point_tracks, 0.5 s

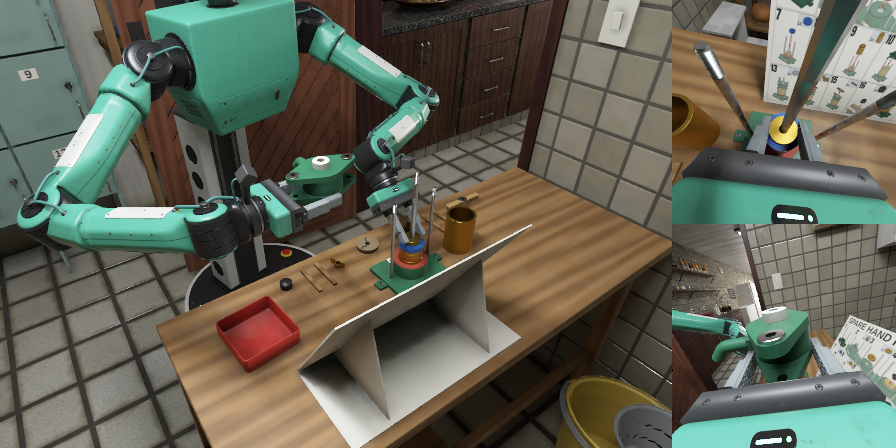R -25 -61 844, 83 -35 43, 55 49 -67, 76. L 173 25 1073, 43 89 -11, -83 35 -43, 38. Base. Camera 768, -3 -81 -59
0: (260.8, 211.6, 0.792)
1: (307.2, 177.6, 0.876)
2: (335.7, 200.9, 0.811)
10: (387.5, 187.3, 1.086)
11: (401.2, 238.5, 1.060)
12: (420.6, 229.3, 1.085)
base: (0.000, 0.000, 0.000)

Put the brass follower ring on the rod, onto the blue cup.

0: (260.6, 210.6, 0.792)
1: (309.3, 178.2, 0.870)
2: (333.1, 197.6, 0.816)
10: (387.4, 187.5, 1.085)
11: (397.3, 240.6, 1.055)
12: (424.1, 227.8, 1.089)
